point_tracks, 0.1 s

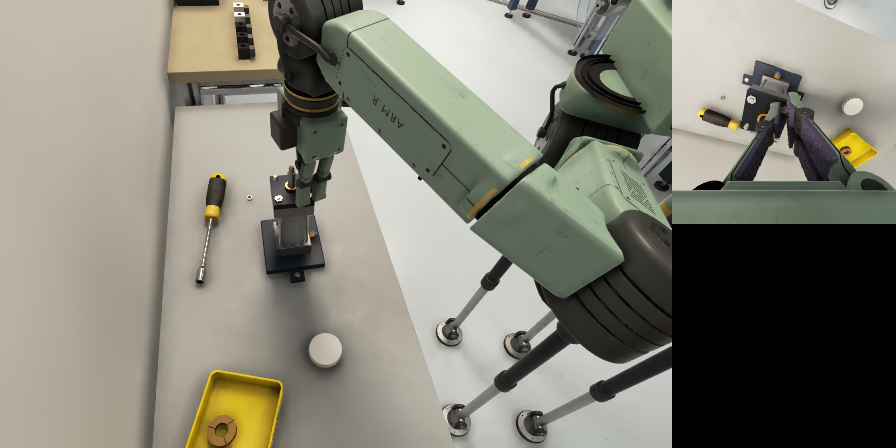R -40 -51 575, -9 62 78, 49 71 -51, 7. Base. Camera 584, 8 -62 -78
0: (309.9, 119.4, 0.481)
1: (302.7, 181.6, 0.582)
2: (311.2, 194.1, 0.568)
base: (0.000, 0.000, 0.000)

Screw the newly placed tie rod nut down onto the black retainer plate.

0: (311.2, 119.6, 0.481)
1: (308.3, 181.3, 0.583)
2: (308.1, 194.8, 0.567)
